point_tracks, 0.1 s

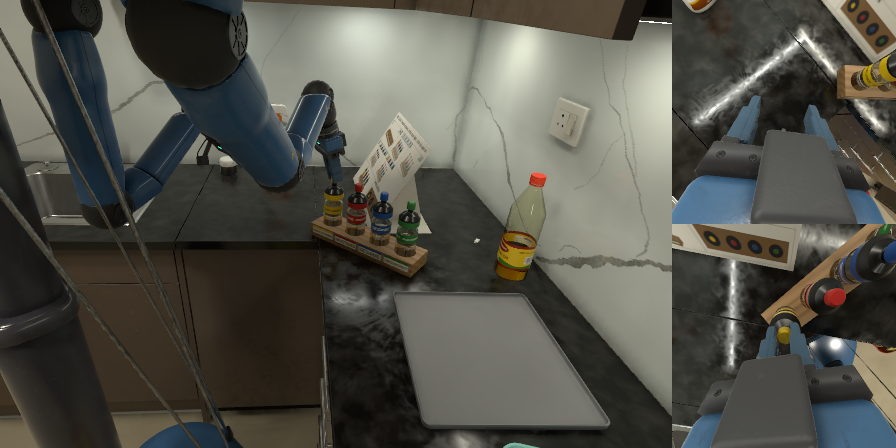R -3 -133 1130, 19 81 56, 42 45 -79, 20. L -250 -169 1181, 40 50 77, 70 37 -61, 64. Base. Camera 616, 5 -88 -48
0: (325.2, 134.3, 1.063)
1: (331.1, 172.2, 1.146)
2: (337.1, 177.4, 1.115)
10: (222.3, 136.4, 1.089)
11: (256.5, 168.2, 1.155)
12: (239.7, 160.0, 1.207)
base: (0.000, 0.000, 0.000)

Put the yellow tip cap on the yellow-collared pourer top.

0: (325.1, 137.4, 1.067)
1: (331.4, 175.3, 1.148)
2: (336.5, 179.8, 1.121)
